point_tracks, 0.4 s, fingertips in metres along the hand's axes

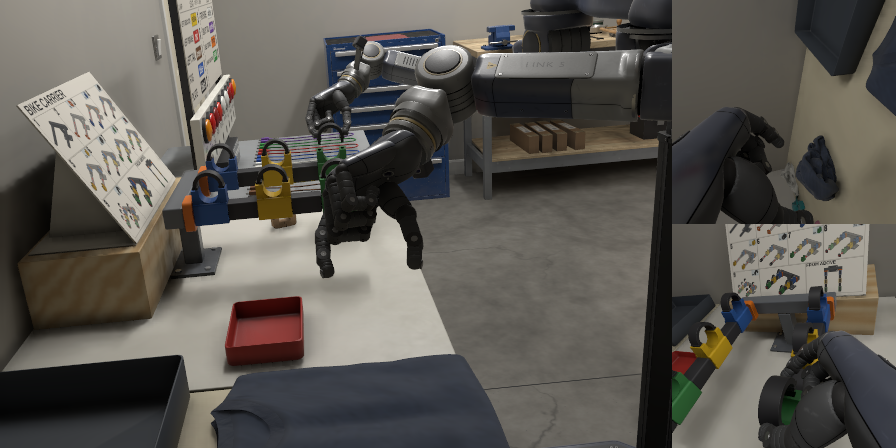R -15 -202 1526, 9 86 -50, -100 9 -2, 33, tips 15 13 124, 15 78 125, 6 45 63, -10 42 56, -22 42 51. L 34 37 704, 9 86 -50, 100 -9 3, 49, tips 15 -3 124, 15 -90 126, 6 -44 74, -10 -40 66, -21 -39 60. Base. Camera 560, -8 -94 -34
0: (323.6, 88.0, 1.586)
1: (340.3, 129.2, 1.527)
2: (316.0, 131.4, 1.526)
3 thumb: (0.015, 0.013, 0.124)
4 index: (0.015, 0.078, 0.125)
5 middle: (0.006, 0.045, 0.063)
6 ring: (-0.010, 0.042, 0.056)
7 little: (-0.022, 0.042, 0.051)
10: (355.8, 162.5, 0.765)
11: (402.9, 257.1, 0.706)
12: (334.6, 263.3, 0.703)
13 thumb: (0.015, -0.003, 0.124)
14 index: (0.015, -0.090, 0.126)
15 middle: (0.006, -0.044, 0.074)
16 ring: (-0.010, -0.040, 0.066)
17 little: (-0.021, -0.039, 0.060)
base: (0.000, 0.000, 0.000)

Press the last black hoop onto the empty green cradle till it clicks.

0: (323.7, 90.7, 1.586)
1: (336.8, 131.6, 1.524)
2: (319.4, 133.3, 1.524)
3 thumb: (0.016, 0.031, 0.122)
4 index: (0.017, 0.059, 0.122)
6 ring: (-0.010, 0.041, 0.057)
7 little: (-0.021, 0.042, 0.051)
10: (355.8, 162.6, 0.765)
11: (402.8, 257.2, 0.706)
12: (334.5, 263.4, 0.703)
13 thumb: (0.015, -0.002, 0.124)
15 middle: (0.007, -0.044, 0.074)
